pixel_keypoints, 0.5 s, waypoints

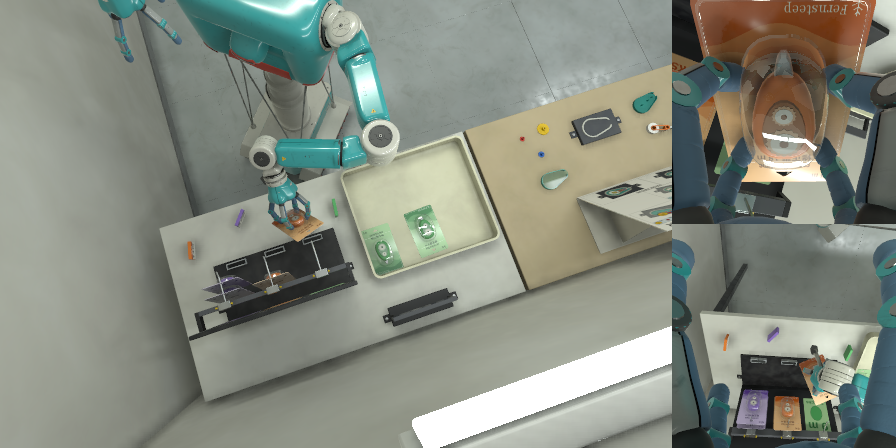R -393 -405 772, -1 15 99, 93 37 -5, 126, tips 0 -73 123, 72 0 123, 0 72 123, -72 0 123. L -121 -17 1074, 28 77 58, 11 -62 77, 61, tips 0 38 123, 38 0 123, 0 -37 123, -36 0 122. Base. Camera 1201, 0 -15 -99

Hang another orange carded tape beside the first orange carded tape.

R275141500 L412456512435504483419521499t500487497i481502495m500517496r516502496 B500500500
